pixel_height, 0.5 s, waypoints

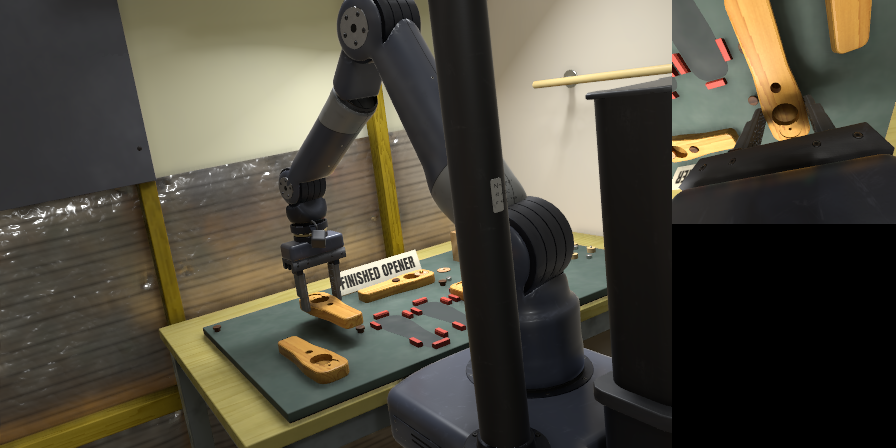R -86 367 1096, 0 100 1, -87 0 -50, 57. Base. Camera 437, -3 20 98, 99 15 0

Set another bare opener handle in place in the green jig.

R379297070500503500490 B500500500
